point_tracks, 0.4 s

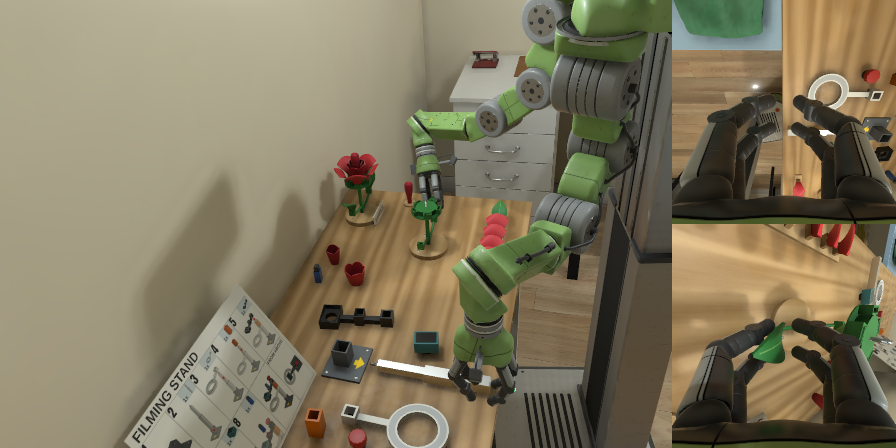R 296 -57 1787, 13 98 -12, -32 -7 -94, 18, tips 19 -17 146, 18 17 146, -18 16 146, -18 -16 146. L 254 283 1018, 14 82 56, -92 -10 37, 18, tips 18 17 146, 18 -17 147, -18 -17 147, -18 17 147. Base. Camera 1094, -14 -81 -56
0: (427.0, 165.5, 1.802)
1: (434.1, 204.7, 1.805)
2: (432.0, 203.4, 1.769)
3: (0.019, -0.017, 0.146)
4: (0.018, 0.017, 0.146)
5: (-0.018, 0.016, 0.146)
6: (-0.018, -0.016, 0.146)
10: (482.6, 338.3, 0.950)
11: (471.3, 385.3, 1.025)
12: (493.7, 389.8, 1.011)
13: (0.018, 0.017, 0.146)
14: (0.018, -0.017, 0.147)
15: (-0.018, -0.017, 0.147)
16: (-0.018, 0.017, 0.147)
base: (0.000, 0.000, 0.000)

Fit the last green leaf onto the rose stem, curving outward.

0: (429.5, 152.6, 1.817)
1: (436.6, 191.5, 1.820)
2: (434.5, 190.0, 1.784)
4: (0.018, 0.016, 0.147)
5: (-0.018, 0.017, 0.147)
6: (-0.018, -0.017, 0.146)
10: (482.6, 338.3, 0.950)
11: (471.4, 385.3, 1.025)
12: (493.7, 389.8, 1.011)
